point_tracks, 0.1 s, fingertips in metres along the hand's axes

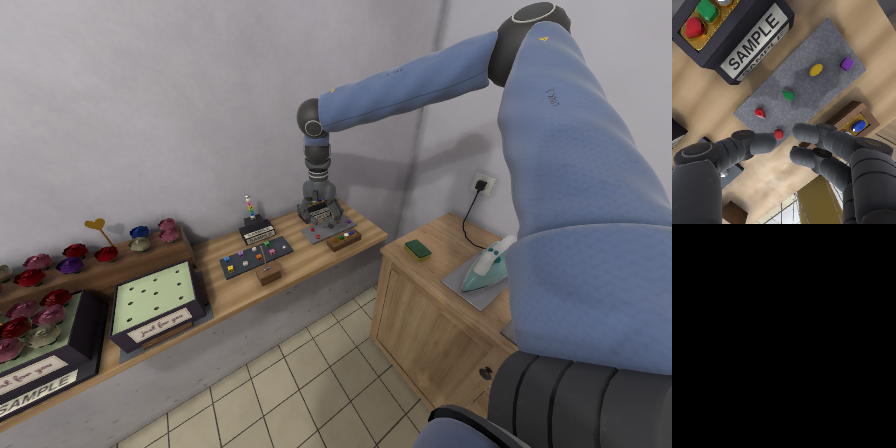R -54 0 795, 0 81 59, 98 13 -18, 16, tips 0 -20 159, 15 18 161, -15 18 160. Camera 530, 0 -81 -59
0: (318.5, 193.1, 0.724)
1: (315.0, 222.5, 0.798)
2: (324.8, 223.8, 0.792)
3 thumb: (0.000, -0.020, 0.159)
4 index: (0.015, 0.018, 0.161)
5 middle: (-0.015, 0.018, 0.160)

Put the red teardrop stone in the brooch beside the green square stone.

0: (311.3, 192.8, 0.740)
1: (308.3, 222.2, 0.810)
2: (318.4, 221.9, 0.812)
4 index: (0.015, 0.019, 0.160)
5 middle: (-0.015, 0.019, 0.160)
